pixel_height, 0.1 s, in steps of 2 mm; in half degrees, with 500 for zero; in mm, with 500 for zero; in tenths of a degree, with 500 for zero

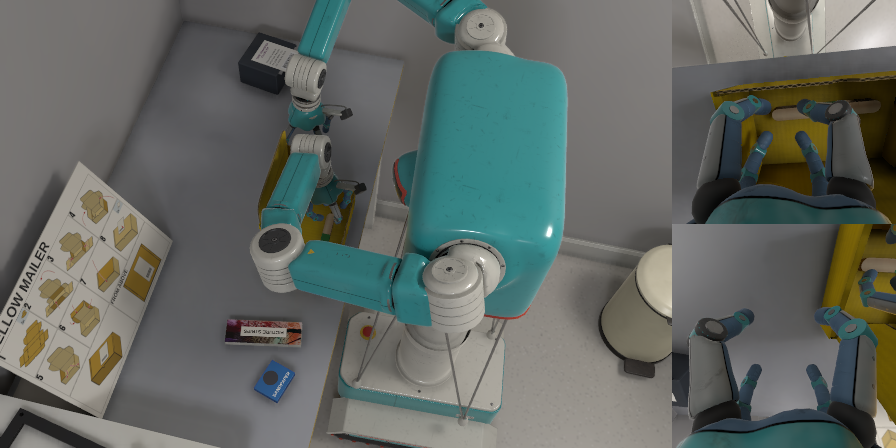R -42 1356 1041, 0 100 0, -82 0 -57, 86, tips 0 -49 123, 50 0 123, 0 50 123, -50 0 123. L 14 1423 890, 20 98 -5, 44 -13 -89, 43, tips 0 28 123, 28 0 123, 0 -28 123, -28 0 123. Base. Camera 2283, 1 86 51, 100 -2 0

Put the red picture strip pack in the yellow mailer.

R306137464500500500501t500500500i500500500m500500500r499500500 L333201448500500500501t500500500i500500500m500500501r500500500 B500500500
